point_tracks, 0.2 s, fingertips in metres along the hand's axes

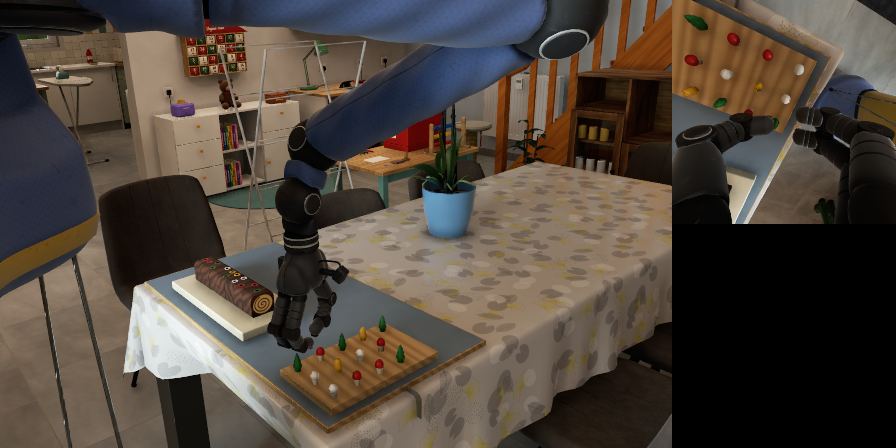R -50 208 1075, 5 94 34, -53 31 -79, 23, tips 0 -23 159, 15 22 160, -15 22 160. Camera 670, -4 -94 -34
0: (303.1, 277.8, 1.035)
1: (314.1, 332.7, 1.092)
2: (300.6, 343.8, 1.058)
3 thumb: (0.000, -0.023, 0.159)
4 index: (0.015, 0.022, 0.160)
5 middle: (-0.015, 0.022, 0.160)

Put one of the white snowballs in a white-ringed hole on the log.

0: (304.0, 288.2, 1.038)
1: (314.7, 342.4, 1.096)
2: (301.6, 353.9, 1.061)
3 thumb: (0.000, -0.024, 0.158)
4 index: (0.015, 0.023, 0.160)
